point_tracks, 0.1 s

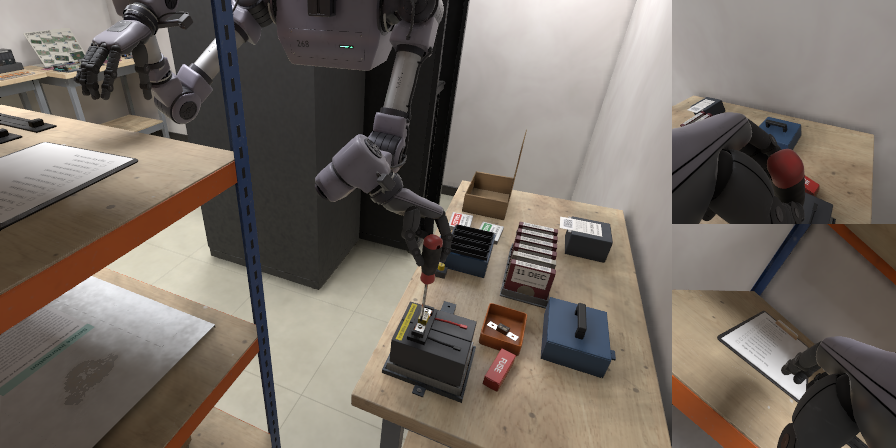R -408 -254 821, -12 95 31, -32 25 -91, 96, tips 15 -12 123, 26 105 124, 5 106 125, -16 106 122, -40 102 103. L 175 61 788, 15 99 6, -95 16 -27, 25, tips 15 -27 124, 22 -67 125, 5 -66 125, -12 -43 56, -28 -41 51. Base. Camera 755, 0 -85 -52
0: (122.2, 24.9, 0.784)
1: (146.3, 93.0, 0.874)
2: (99.6, 91.4, 0.768)
3: (0.015, -0.012, 0.123)
4: (0.026, 0.105, 0.124)
5: (0.005, 0.106, 0.125)
6: (-0.016, 0.106, 0.122)
7: (-0.040, 0.102, 0.103)
10: (420.2, 191.9, 0.780)
11: (418.0, 258.0, 0.781)
12: (439.4, 253.8, 0.794)
13: (0.015, -0.027, 0.124)
14: (0.022, -0.067, 0.125)
15: (0.005, -0.066, 0.125)
16: (-0.012, -0.043, 0.056)
17: (-0.028, -0.041, 0.051)
base: (0.000, 0.000, 0.000)

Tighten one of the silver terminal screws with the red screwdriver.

10: (419.2, 195.4, 0.786)
11: (420.7, 260.4, 0.789)
12: (434.9, 257.5, 0.797)
13: (0.020, -0.063, 0.109)
14: (0.020, -0.048, 0.118)
15: (0.005, -0.047, 0.116)
